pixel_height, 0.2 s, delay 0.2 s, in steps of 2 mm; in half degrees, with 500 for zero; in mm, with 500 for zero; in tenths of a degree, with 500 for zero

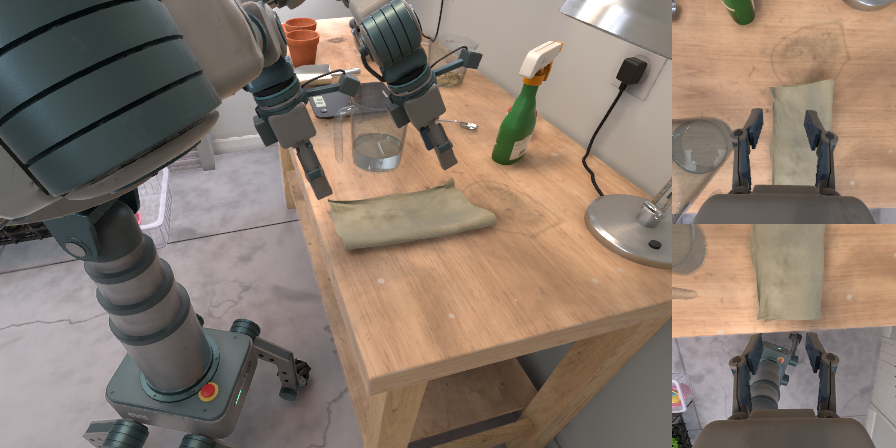R -33 360 501, 31 95 2, 24 -6 -97, 56. L 171 360 577, 46 88 9, 23 -2 -97, 54. Base. Camera 1344, -1 67 74, 100 1 0

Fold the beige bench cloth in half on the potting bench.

R332181473505500501465 L446159474500500500467 B500500500
